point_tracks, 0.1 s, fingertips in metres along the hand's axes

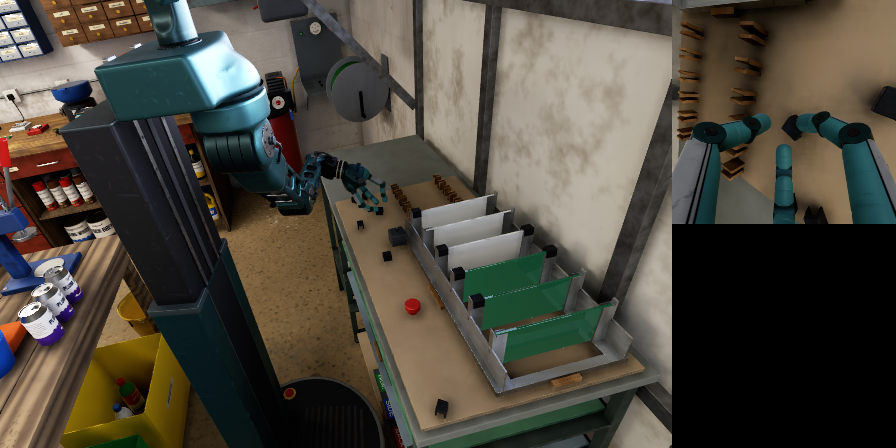R 139 -72 1320, 67 66 35, -73 48 50, 32, tips 0 -25 153, 21 12 153, -21 12 152. Base. Camera 766, -14 -81 -57
0: (353.2, 176.2, 1.279)
1: (382.9, 197.4, 1.307)
2: (370.7, 205.3, 1.333)
3 thumb: (0.000, -0.025, 0.153)
4 index: (0.021, 0.012, 0.153)
5 middle: (-0.021, 0.012, 0.152)
base: (0.000, 0.000, 0.000)

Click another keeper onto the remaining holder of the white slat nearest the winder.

0: (354.0, 179.1, 1.286)
1: (383.6, 200.1, 1.314)
2: (371.3, 207.9, 1.340)
4 index: (0.021, 0.011, 0.152)
5 middle: (-0.021, 0.013, 0.152)
